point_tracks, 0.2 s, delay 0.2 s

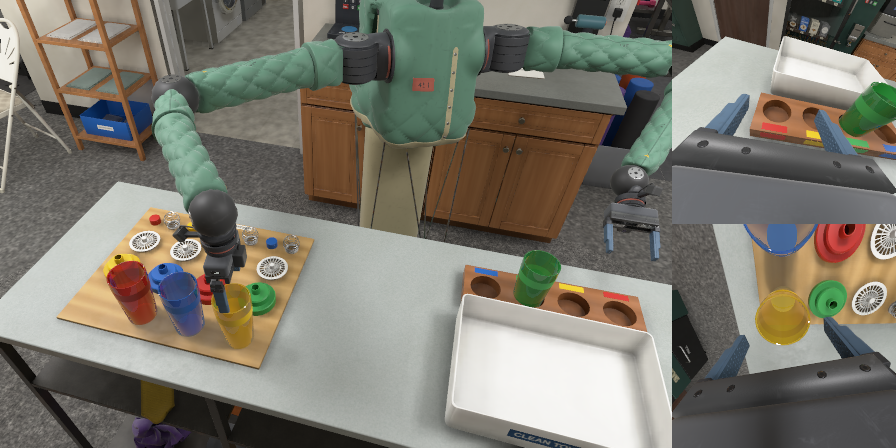R -228 133 1020, -1 74 68, 4 -68 74, 105. L 728 68 1172, -24 86 -44, -97 -18 18, 92. Base. Camera 987, 1 -74 -67
0: (219.8, 245.7, 0.939)
1: (222.3, 308.7, 0.974)
2: (234.5, 263.6, 1.066)
10: (629.3, 209.1, 1.225)
11: (606.6, 246.4, 1.182)
12: (655.7, 254.9, 1.161)
base: (0.000, 0.000, 0.000)

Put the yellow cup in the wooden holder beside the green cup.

0: (217.5, 247.6, 0.942)
1: (219.7, 310.4, 0.977)
2: (232.1, 265.3, 1.069)
10: (629.3, 209.2, 1.225)
11: (606.7, 246.4, 1.182)
12: (655.8, 254.9, 1.162)
